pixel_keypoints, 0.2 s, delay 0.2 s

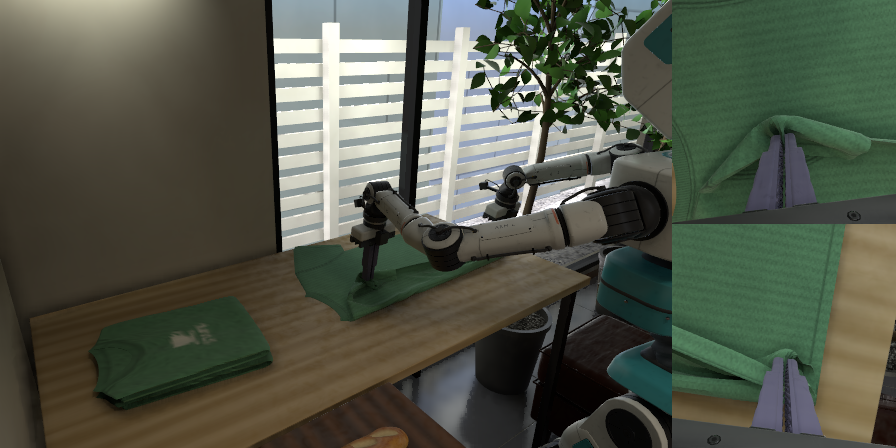R 511 77 1551, -13 85 50, 78 -22 58, 4. L 92 148 1344, -8 89 45, 78 -22 58, 4. Base. Camera 658, 0 -93 -36

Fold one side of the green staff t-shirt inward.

R662489502649536503652535499 L535527504533579502529582506
